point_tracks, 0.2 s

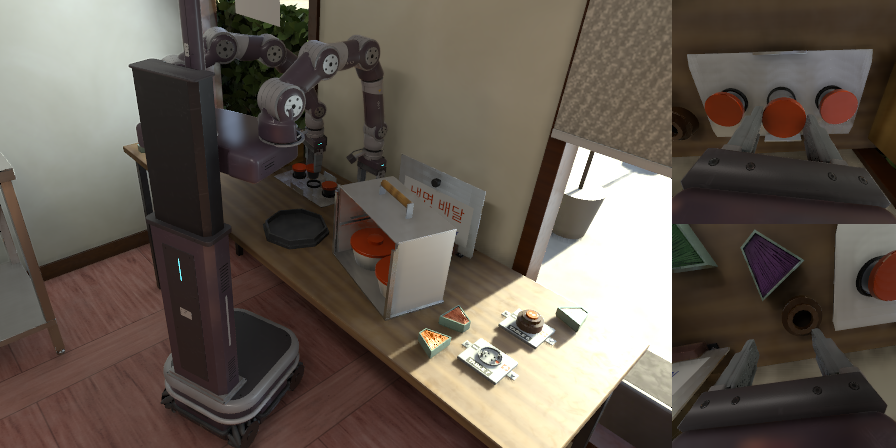R 119 -129 1844, -5 84 53, -66 -43 62, 75. L -85 -223 1967, -5 84 54, -47 -50 73, 57. Base. Camera 946, 5 -85 -53
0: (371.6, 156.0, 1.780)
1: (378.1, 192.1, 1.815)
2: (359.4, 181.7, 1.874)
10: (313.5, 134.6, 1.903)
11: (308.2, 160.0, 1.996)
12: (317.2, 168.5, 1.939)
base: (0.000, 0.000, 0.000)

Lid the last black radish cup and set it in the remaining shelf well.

0: (371.4, 155.9, 1.780)
1: (377.9, 192.0, 1.815)
2: (359.2, 181.7, 1.873)
10: (313.6, 136.4, 1.907)
11: (309.1, 162.1, 1.996)
12: (317.0, 169.5, 1.947)
